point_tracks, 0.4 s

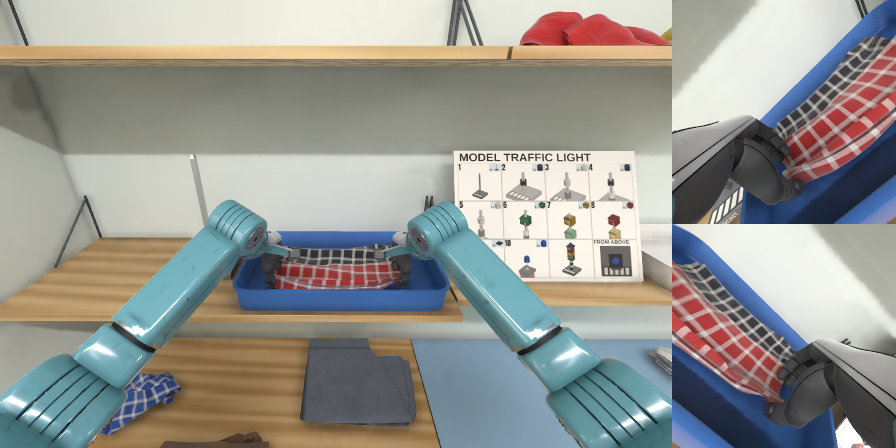R 140 109 660, 0 82 57, 0 -57 82, 37, tips 15 21 124, 21 73 125, 4 73 125. L -137 108 660, -1 83 56, 0 56 -83, 37, tips 15 -21 124, 21 -73 126, 4 -73 125. Base. Head 0 26. Camera 1578, 0 -90 -43
0: (406.4, 228.0, 0.592)
1: (401.6, 282.2, 0.636)
2: (397.0, 263.9, 0.683)
3: (0.015, 0.021, 0.124)
4: (0.021, 0.073, 0.125)
5: (0.004, 0.073, 0.125)
10: (265.7, 227.3, 0.592)
11: (270.1, 281.7, 0.636)
12: (274.7, 263.5, 0.683)
13: (0.015, -0.021, 0.124)
14: (0.021, -0.073, 0.126)
15: (0.004, -0.073, 0.125)
base: (0.000, 0.000, 0.000)
head: (-0.001, 0.450)

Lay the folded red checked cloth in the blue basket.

0: (411.8, 227.1, 0.592)
1: (407.1, 282.6, 0.632)
2: (401.8, 263.6, 0.683)
3: (0.015, 0.020, 0.124)
4: (0.021, 0.074, 0.125)
5: (0.004, 0.074, 0.125)
10: (260.0, 226.4, 0.592)
11: (264.4, 282.0, 0.632)
12: (269.7, 263.1, 0.683)
13: (0.015, -0.019, 0.124)
14: (0.021, -0.074, 0.126)
